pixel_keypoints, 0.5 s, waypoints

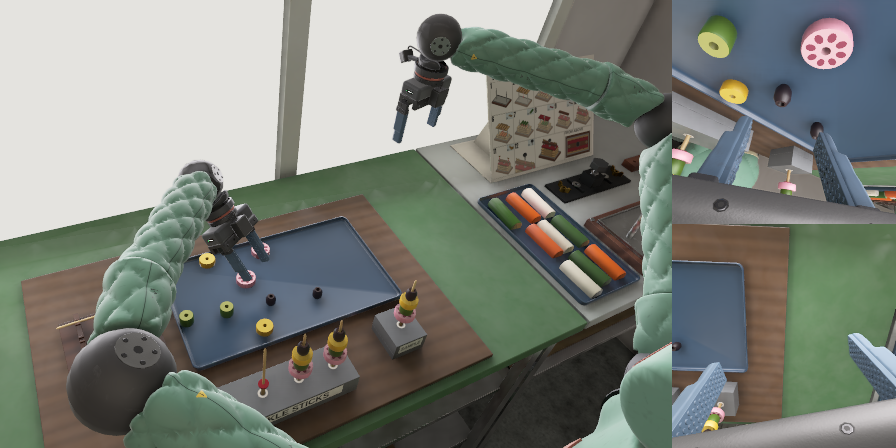R 177 -213 1168, -12 73 67, 72 -40 56, 110. L -171 88 1104, 46 82 35, 45 -55 70, 56. Base. Camera 1809, 12 -73 -67

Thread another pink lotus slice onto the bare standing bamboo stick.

R591283500 L402451585433502591416531595 B500500500
